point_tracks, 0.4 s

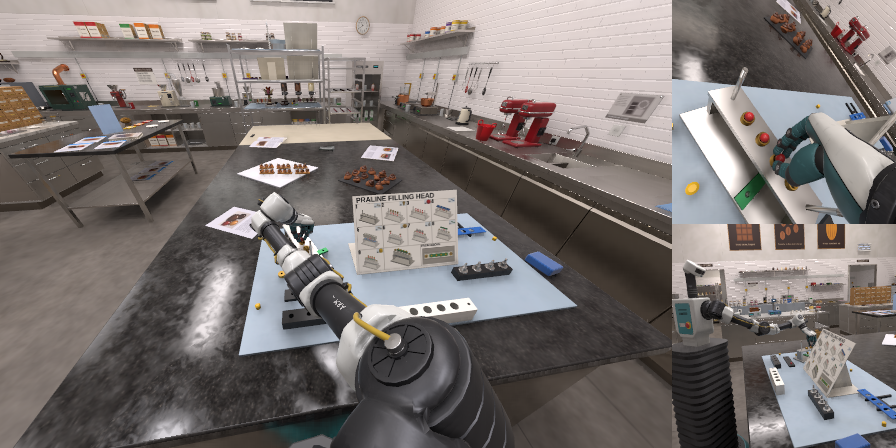R -138 53 892, 0 82 57, 60 -45 66, 7, tips 15 32 125, 24 53 125, 6 56 126, -10 43 56, -22 42 51. Base. Head -58 34. Camera 666, 0 -82 -57
0: (297.6, 210.6, 0.825)
1: (297.9, 238.1, 0.883)
2: (302.8, 234.7, 0.902)
3: (0.015, 0.032, 0.125)
4: (0.024, 0.053, 0.125)
5: (0.006, 0.056, 0.126)
6: (-0.010, 0.043, 0.056)
7: (-0.022, 0.042, 0.051)
base: (0.000, 0.000, 0.000)
head: (-1.016, 0.599)

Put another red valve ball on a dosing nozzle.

0: (297.6, 210.9, 0.825)
1: (298.2, 238.2, 0.885)
2: (302.6, 235.1, 0.901)
3: (0.015, 0.031, 0.125)
4: (0.024, 0.052, 0.125)
5: (0.006, 0.055, 0.126)
6: (-0.011, 0.042, 0.056)
